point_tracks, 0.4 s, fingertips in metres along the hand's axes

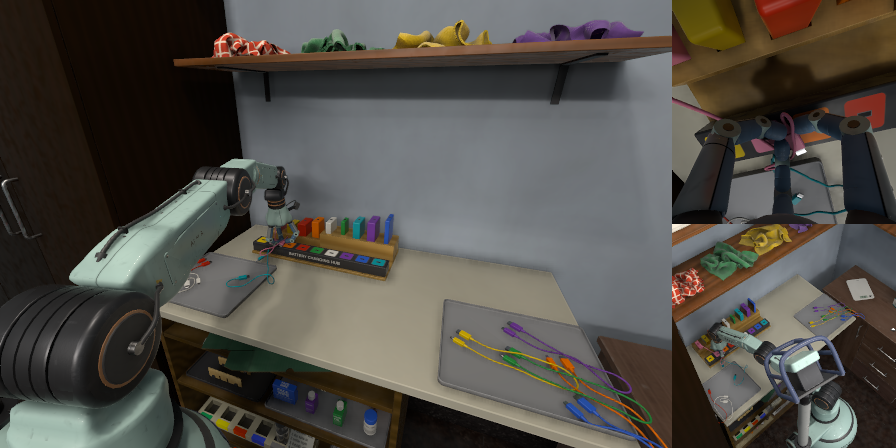R -195 69 1110, 4 88 48, 37 43 -82, 9, tips 0 -5 132, 16 8 133, -13 5 132. Base. Camera 551, 0 -92 -40
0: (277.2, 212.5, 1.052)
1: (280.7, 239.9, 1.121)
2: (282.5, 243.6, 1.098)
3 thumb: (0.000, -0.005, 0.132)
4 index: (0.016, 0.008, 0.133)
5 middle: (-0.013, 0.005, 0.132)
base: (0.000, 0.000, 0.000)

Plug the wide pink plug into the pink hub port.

0: (277.2, 212.6, 1.052)
1: (280.4, 239.2, 1.126)
2: (282.9, 244.5, 1.094)
3 thumb: (0.000, -0.020, 0.133)
4 index: (0.017, 0.009, 0.132)
5 middle: (-0.017, 0.010, 0.133)
